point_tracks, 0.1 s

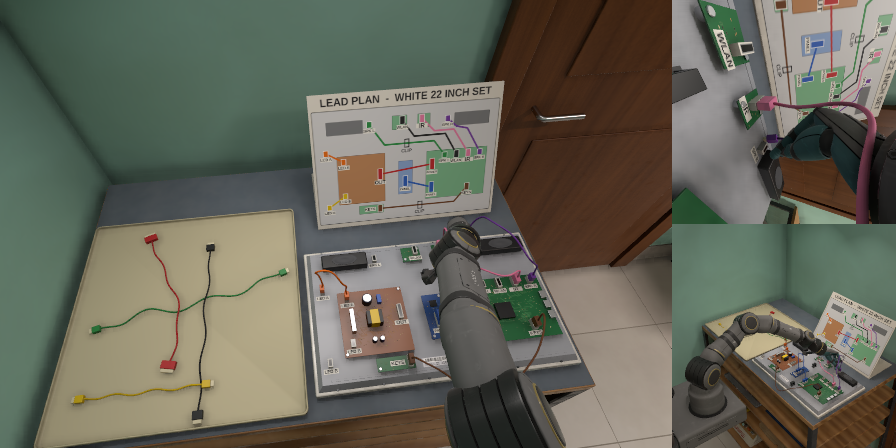R 285 41 837, 61 39 69, -12 -82 56, 0, tips 7 44 102, 16 31 101, 5 40 56. Base. Camera 1601, 0 -59 -81
0: (445.7, 220.1, 0.754)
1: (470.7, 246.1, 0.832)
2: (467.8, 238.2, 0.843)
3: (0.007, 0.044, 0.102)
4: (0.016, 0.031, 0.101)
5: (0.005, 0.040, 0.056)
base: (0.000, 0.000, 0.000)

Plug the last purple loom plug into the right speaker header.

0: (445.6, 217.6, 0.750)
1: (471.3, 245.1, 0.826)
2: (468.3, 237.2, 0.837)
3: (0.015, 0.062, 0.095)
4: (0.019, 0.018, 0.093)
5: (0.005, 0.039, 0.054)
